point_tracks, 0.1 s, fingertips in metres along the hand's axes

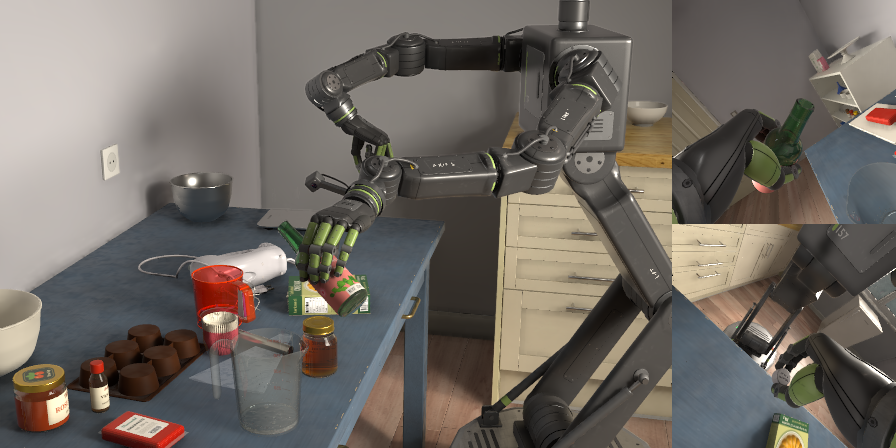R 82 -117 2124, 2 96 30, 100 0 -6, 19, tips 15 27 125, 24 61 125, 6 62 125, -10 43 56, -22 42 51. L -32 78 1379, -28 94 -22, 32 30 90, 32, tips 19 -18 124, 24 -62 125, 4 -68 125, -12 -72 121, -28 -67 109. Camera 753, -1 -96 -29
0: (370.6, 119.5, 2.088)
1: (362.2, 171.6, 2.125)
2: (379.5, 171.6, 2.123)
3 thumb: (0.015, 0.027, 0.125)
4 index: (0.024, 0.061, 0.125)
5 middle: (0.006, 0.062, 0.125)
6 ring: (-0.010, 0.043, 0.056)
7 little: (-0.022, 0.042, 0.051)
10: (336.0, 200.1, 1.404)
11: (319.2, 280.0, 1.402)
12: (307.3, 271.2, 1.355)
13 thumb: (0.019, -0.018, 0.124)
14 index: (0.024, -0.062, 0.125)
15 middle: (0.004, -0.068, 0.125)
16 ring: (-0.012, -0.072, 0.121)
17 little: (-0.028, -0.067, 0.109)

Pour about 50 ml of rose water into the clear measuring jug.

0: (370.7, 119.3, 2.089)
1: (365.6, 171.4, 2.125)
2: (376.3, 171.4, 2.123)
3 thumb: (0.016, 0.049, 0.118)
4 index: (0.022, 0.050, 0.121)
5 middle: (0.006, 0.052, 0.121)
6 ring: (-0.010, 0.042, 0.056)
10: (341.8, 197.0, 1.419)
11: (316.5, 272.5, 1.423)
12: (308.8, 268.0, 1.389)
13 thumb: (0.020, -0.063, 0.107)
14 index: (0.020, -0.039, 0.116)
15 middle: (0.004, -0.055, 0.121)
16 ring: (-0.012, -0.067, 0.120)
17 little: (-0.027, -0.065, 0.108)
